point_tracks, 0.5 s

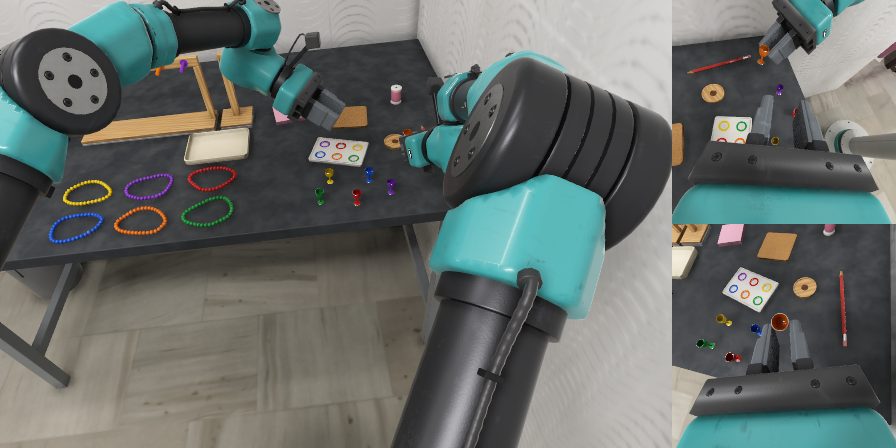R 147 -156 831, -30 -21 93, 92 -33 22, 17. L -6 -208 809, 85 51 13, -33 72 -61, 28. Camera 1431, -6 -67 -74
0: (443.4, 145.1, 0.719)
1: (402.3, 145.5, 0.827)
2: (419.0, 140.1, 0.835)
10: (277.1, 78.5, 0.793)
11: (327.6, 120.7, 0.794)
12: (336.2, 106.7, 0.823)

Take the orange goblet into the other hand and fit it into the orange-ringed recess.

0: (433.9, 132.8, 0.723)
1: (383.9, 147.2, 0.820)
2: (396.1, 138.2, 0.834)
10: (282.1, 83.7, 0.795)
11: (332.3, 126.1, 0.796)
12: (340.9, 111.7, 0.825)
